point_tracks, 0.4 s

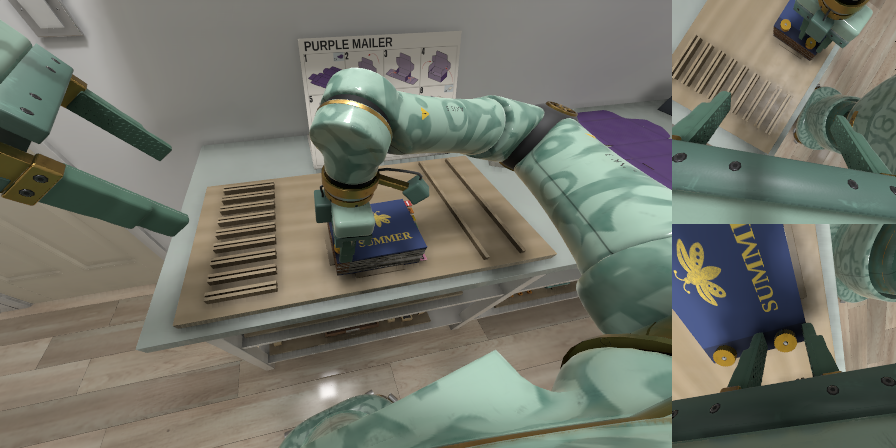R 13 34 383, -3 64 77, 12 77 -63, 40. L -165 -43 210, 40 37 84, 51 67 -54, 110. Base. Head -21 51. Camera 403, 0 -63 -78
0: (347.8, 190.0, 0.290)
1: (340.4, 228.9, 0.401)
2: (345.5, 257.8, 0.364)
10: (-103.4, 44.6, 0.109)
11: (166.0, 223.9, 0.175)
12: (153.2, 143.8, 0.245)
base: (0.000, 0.000, 0.000)
head: (-0.366, 0.894)

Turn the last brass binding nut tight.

0: (348.4, 186.7, 0.285)
1: (340.9, 227.0, 0.396)
2: (346.1, 256.1, 0.359)
10: (-103.1, 44.6, 0.109)
11: (166.1, 223.9, 0.175)
12: (153.3, 143.8, 0.245)
